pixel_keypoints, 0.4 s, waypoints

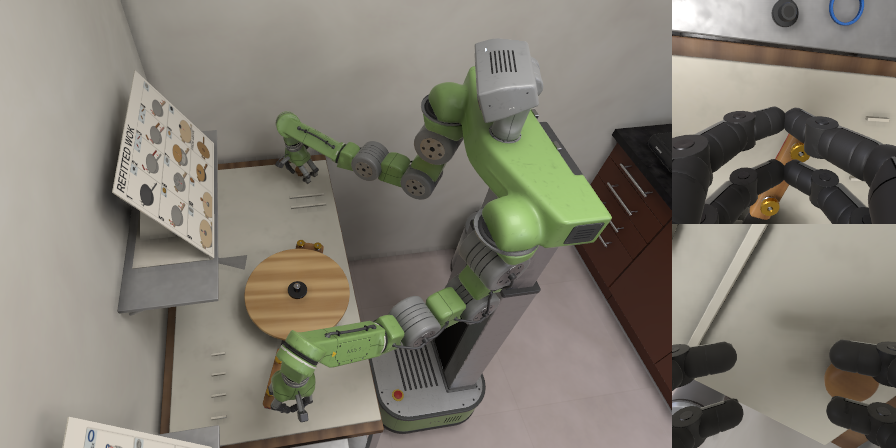R -124 -185 1759, 13 57 81, -71 -52 48, 48, tips 18 -32 132, 18 32 131, -18 32 131, -18 -32 131. L -110 414 1104, -17 65 74, -95 9 -29, 0, tips 18 6 146, 18 -7 146, -18 -6 146, -18 7 146. Base. Camera 1327, 2 -63 -78

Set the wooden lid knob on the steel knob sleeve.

R461382533472420532460403534t500500500i500500500m500500500r500499500 L458731500448763500457760500t500497499i500503498m500503498r500497498 B500500500
